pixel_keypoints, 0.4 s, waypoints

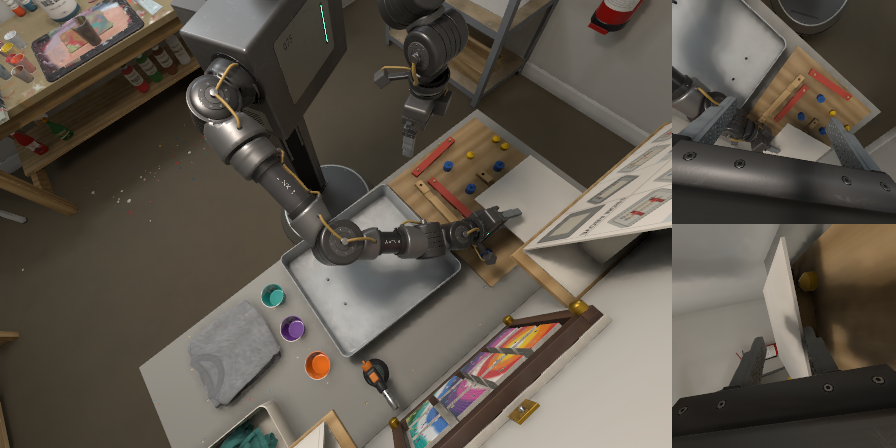R 484 -15 844, 91 -22 36, -18 57 80, 46. L 183 -205 663, 14 37 92, 47 -84 26, 110. Base. Camera 915, -14 -37 -92

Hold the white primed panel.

R640504495678481498668495481 L589295500 B500500500
